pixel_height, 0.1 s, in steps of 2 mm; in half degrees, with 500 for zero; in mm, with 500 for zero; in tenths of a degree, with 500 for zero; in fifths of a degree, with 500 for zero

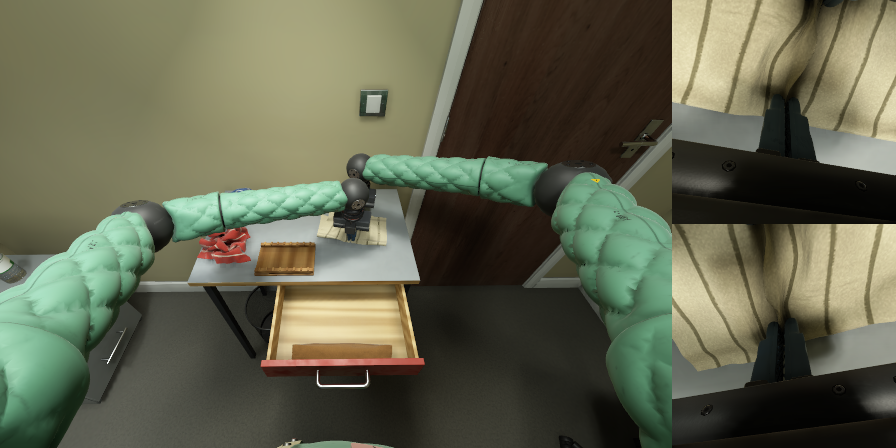R 75 701 700, 0 100 -2, -98 0 19, 4. L 52 701 608, 2 99 11, 98 0 -19, 2. Base. Head 0 46. Camera 1516, 0 72 69, 100 0 0

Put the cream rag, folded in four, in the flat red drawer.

R356217405500500500501 L350237405500500500499 B500500500
